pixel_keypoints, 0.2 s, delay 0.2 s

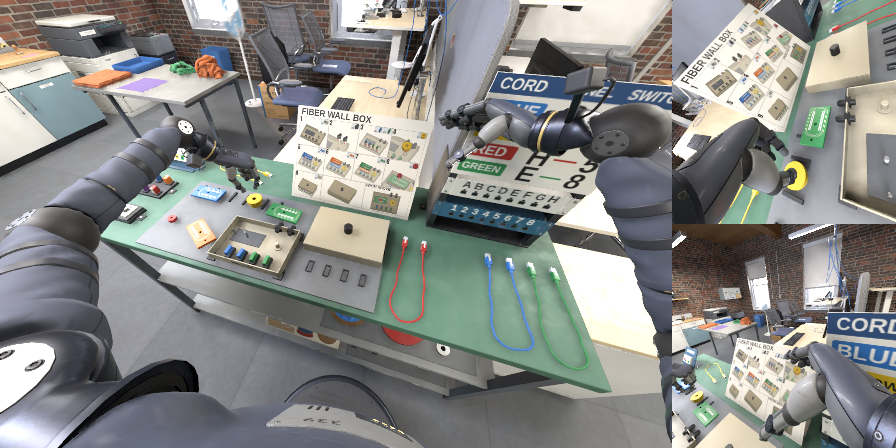R 225 -170 449, -70 22 67, 9 -91 40, 96, tips 15 -12 123, 21 106 124, 4 106 125, -13 107 122, -28 104 102. L -274 -115 704, 1 66 75, -92 31 -26, 10, tips 15 -29 125, 16 -65 125, 6 -43 74, -10 -40 66, -22 -39 60. Base. Camera 562, 0 -65 -76

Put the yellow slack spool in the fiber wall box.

R686320499614407499608341499 L400391540407443533418438539t500500500i499500500m500500500l500500500 B500500500
